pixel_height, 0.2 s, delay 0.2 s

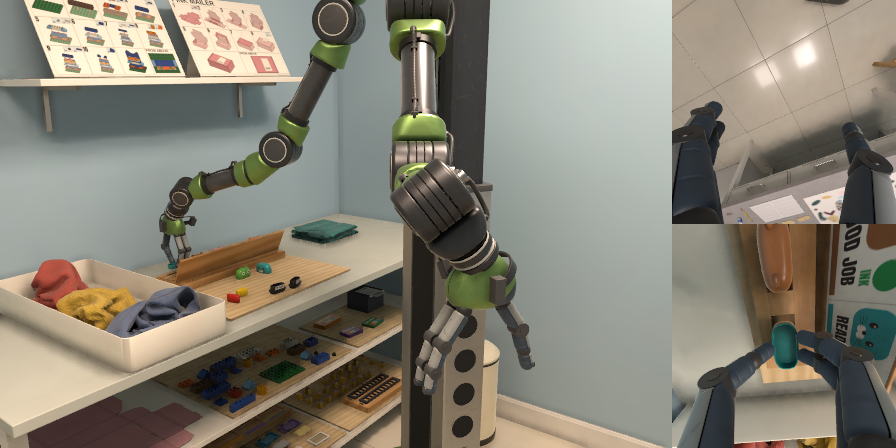R -512 552 1854, 2 100 -1, 79 -2 -61, 23, tips 0 -19 145, 12 22 146, -12 22 147. L 176 361 717, 0 100 0, 94 0 34, 126, tips 0 75 145, 12 -74 147, -12 -74 147. Base. Camera 632, 0 23 97, 100 1 0

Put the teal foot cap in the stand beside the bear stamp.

R175266059500500500485t500508498i500494498m500492498 L476367271500500500500 B500500500
